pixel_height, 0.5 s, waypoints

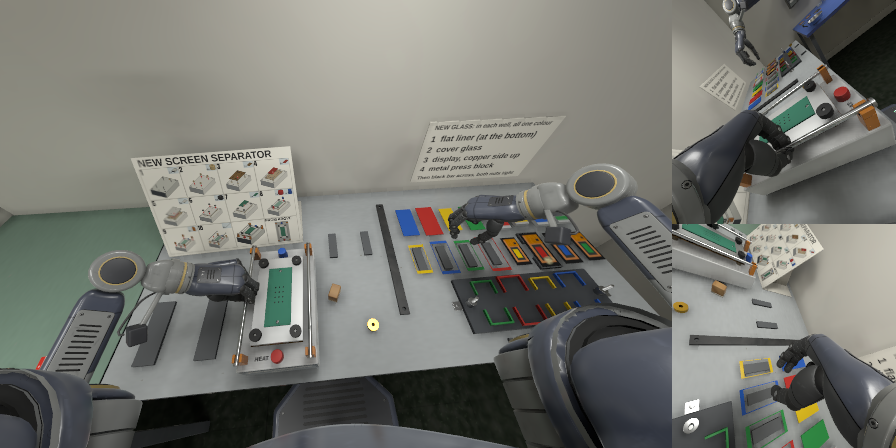R 318 451 318, 0 100 0, -83 0 56, 28, tips 15 25 124, 24 68 125, 6 68 125, -10 41 66, -22 39 59. L -208 520 191, 19 98 7, -96 20 -19, 0, tips 15 -43 123, 23 -52 125, 6 -51 124, -10 -43 55, -22 -42 51. Base. Head -6 52. Camera 623, 0 78 62, 100 0 0

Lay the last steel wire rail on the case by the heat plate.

R465235172500500500499t500500500i500500500m500500500r500500500l500501499 L246296104500501500515t500511501i501491501m500488501r500502508l500501506 B501500500
